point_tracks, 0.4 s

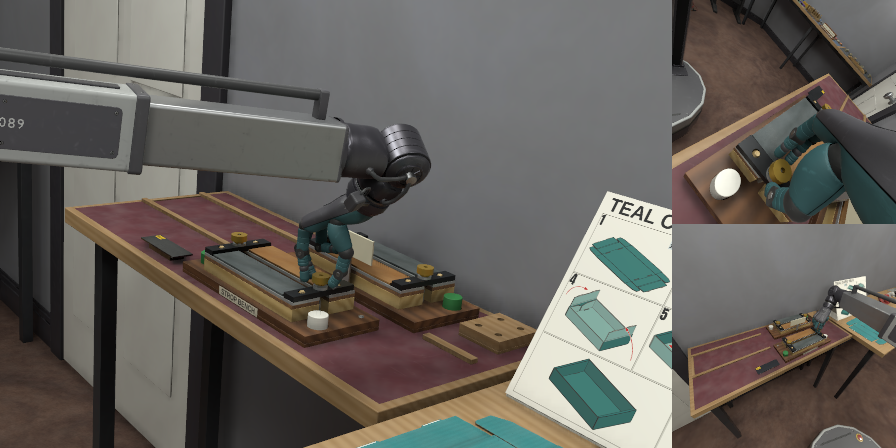R -23 77 1334, -7 96 28, -81 -22 54, 31, tips 15 25 122, 23 71 123, 6 70 122, -8 32 78, -18 32 70. Base. Camera 527, 9 -96 -28
0: (325.2, 196.8, 1.301)
1: (333.6, 279.0, 1.321)
2: (306.3, 270.5, 1.348)
3: (0.015, 0.025, 0.122)
4: (0.023, 0.071, 0.123)
5: (0.006, 0.070, 0.122)
6: (-0.008, 0.032, 0.078)
7: (-0.018, 0.032, 0.070)
base: (0.000, 0.000, 0.000)

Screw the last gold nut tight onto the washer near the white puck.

0: (326.6, 196.5, 1.301)
1: (330.8, 277.6, 1.325)
2: (309.2, 271.1, 1.344)
3: (0.015, 0.031, 0.122)
4: (0.023, 0.062, 0.122)
5: (0.006, 0.064, 0.123)
6: (-0.008, 0.032, 0.077)
7: (-0.018, 0.032, 0.071)
